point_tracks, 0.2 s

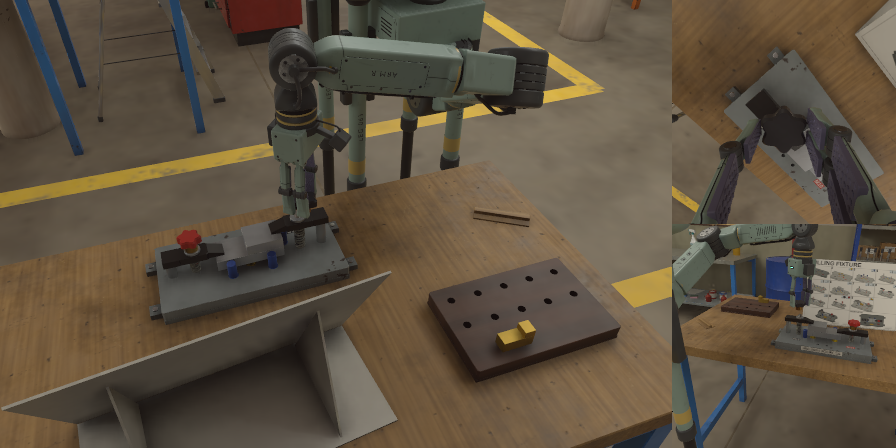R -56 -48 951, 3 76 64, -37 61 -70, 48. Base. Camera 731, -2 -76 -65
0: (297.4, 134.2, 0.873)
1: (310.3, 183.9, 0.974)
2: (294.0, 206.7, 0.927)
base: (0.000, 0.000, 0.000)

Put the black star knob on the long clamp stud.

0: (289.5, 131.2, 0.882)
1: (300.3, 182.2, 0.980)
2: (289.5, 201.5, 0.939)
